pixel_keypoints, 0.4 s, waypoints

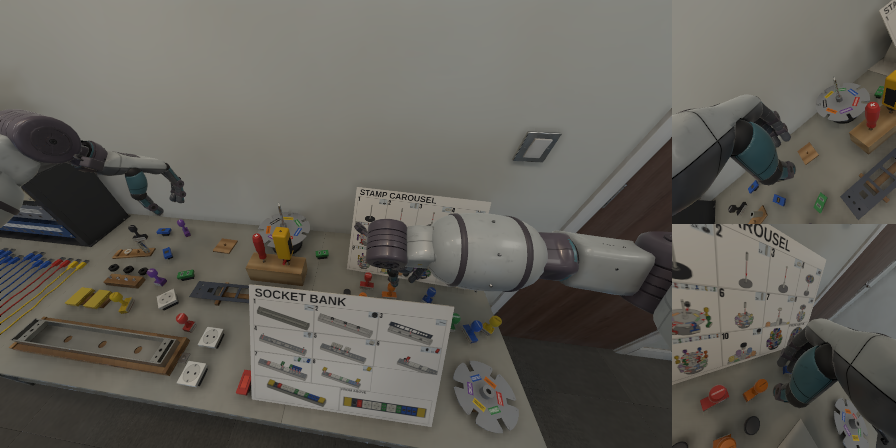R 193 157 651, -1 74 67, 89 -30 34, 31, tips 21 32 153, 33 84 155, 9 84 154. L -471 -60 623, 1 74 67, -32 64 -70, 38, tips 21 -29 153, 34 -87 155, 9 -87 154. Base. Head 0 42. Camera 1460, 0 -74 -67

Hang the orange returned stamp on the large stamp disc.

R571545510553589509570580506t500499500i500501500m500500500 L306407501321476496341457506t500500500i500500500m500500500 B500500500
